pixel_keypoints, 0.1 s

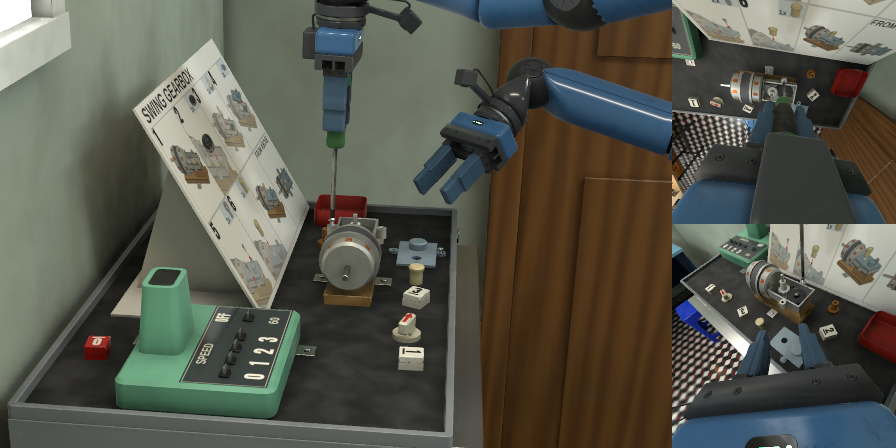R 140 -52 1560, -65 69 -32, -65 -28 71, 42. L 1 -139 1465, -4 93 36, 15 -35 92, 30. Base. Camera 596, 2 -94 -35

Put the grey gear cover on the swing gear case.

R650359500 L504198498500331489498337508 B500500500
